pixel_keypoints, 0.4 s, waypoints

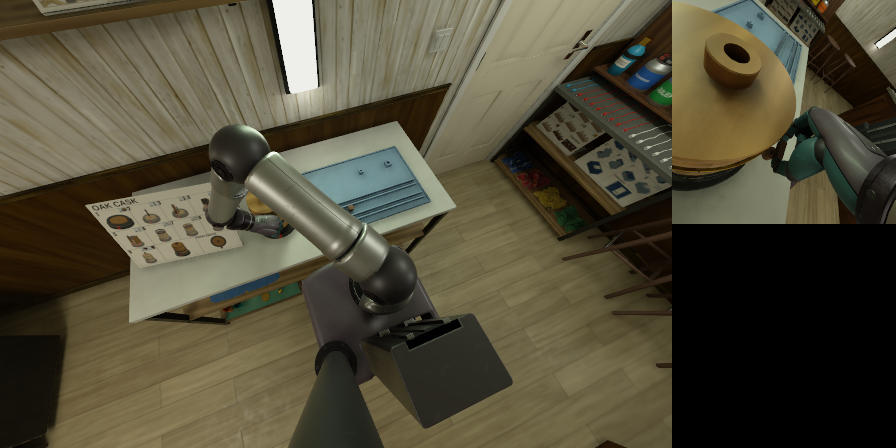R -240 28 874, 0 45 89, 97 -20 10, 17, tips 15 24 124, 15 67 126, 6 45 63, -10 43 56, -22 42 51. Base. Camera 918, 0 -43 -90

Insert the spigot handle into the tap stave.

R429488504435510504441509503t501510498i501491498m500499500r500500500l500500500
